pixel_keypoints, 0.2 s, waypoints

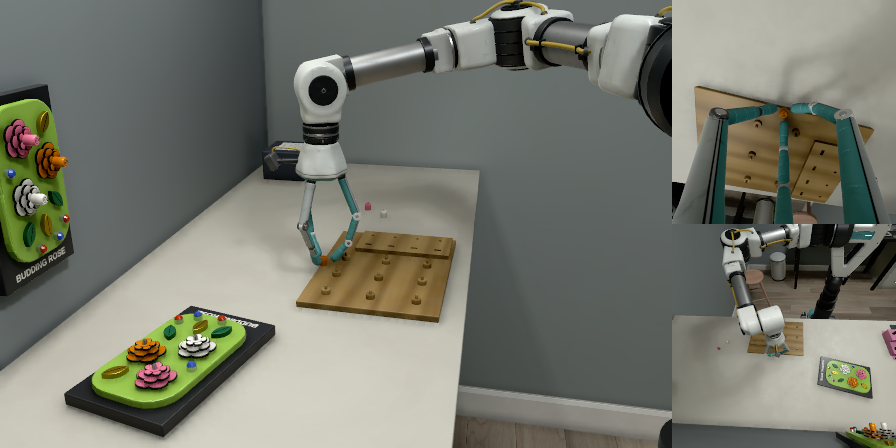R -22 54 1151, 1 94 35, 50 -30 81, 25, tips 0 -19 199, 16 10 200, -16 9 199. Base. Camera 1260, -1 -94 -35

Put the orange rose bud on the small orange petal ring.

R485450501481553503492542499t500501500i500500500m500500500 B500500500
